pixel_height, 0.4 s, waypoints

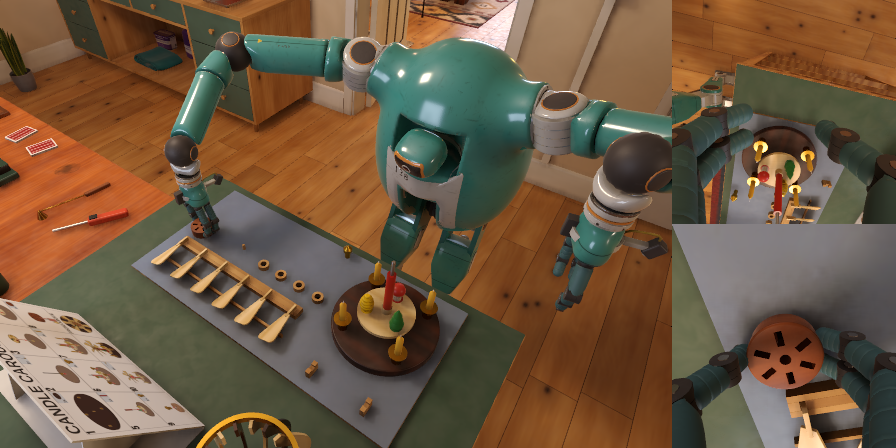R -350 820 844, 0 100 0, 71 0 -71, 48, tips 0 -33 145, 12 32 147, -12 32 146. L 358 544 426, 0 100 0, -43 0 -90, 50, tips 0 34 145, 12 -33 147, -12 -33 147. Base. Camera 850, 0 69 72, 100 0 0

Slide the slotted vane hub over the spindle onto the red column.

R202221044500500500485t500512498i500491498m500492499 L564285306500500500501t500499500i500499500m500499500 B500500500
